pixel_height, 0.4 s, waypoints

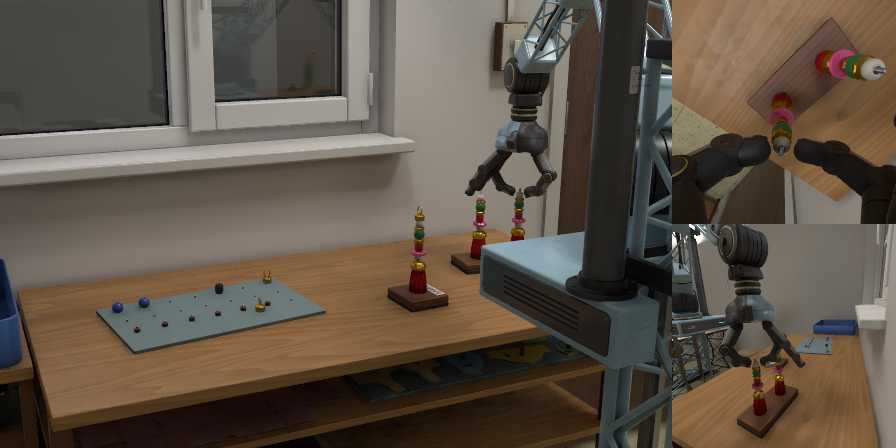R 428 459 1967, -1 100 0, -86 -1 50, 20, tips 0 -24 158, 30 110 168, 0 19 160, -30 112 168. Base. Camera 629, 0 26 97, 100 0 0

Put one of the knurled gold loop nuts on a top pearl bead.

R517180202500500500508t500497500i500514490m500506500r500512490 B500500500
